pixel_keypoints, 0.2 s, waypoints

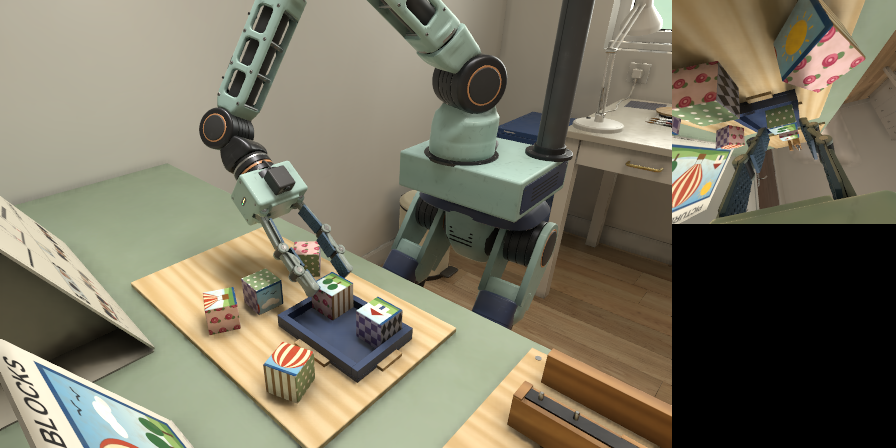R -18 71 690, 57 79 -24, 71 -32 62, 55. Base. Camera 453, -2 -89 -46

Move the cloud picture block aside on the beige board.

R444451483466562484504536487 B500500500
